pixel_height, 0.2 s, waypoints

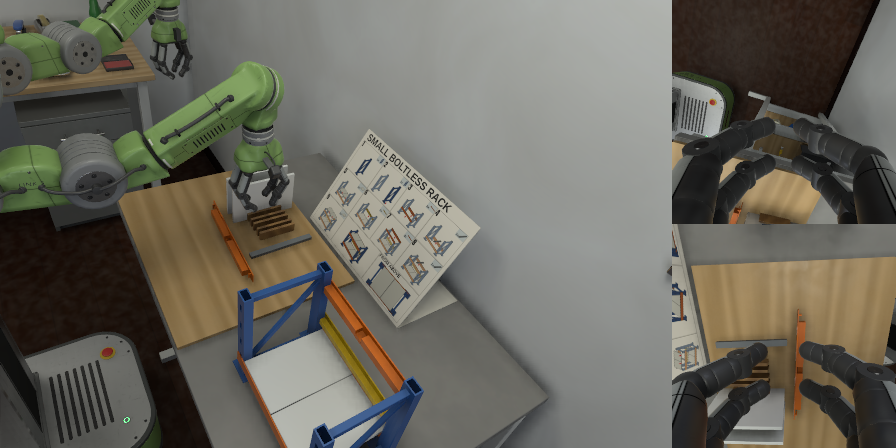R -79 629 778, 4 100 2, -86 5 -51, 26, tips 18 -21 146, 18 21 147, -18 21 146, -18 -21 146. L -396 623 1318, 0 100 0, 67 0 74, 14, tips 18 15 147, 18 -15 147, -18 -15 147, -18 15 146. Base. Camera 872, 9 65 75, 99 -13 0

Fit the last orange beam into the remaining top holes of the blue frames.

R250204202500501501501t500500500i500500500m500500500r500500500 L172070249500500500499i500500500m500500500r500500500 B500500500
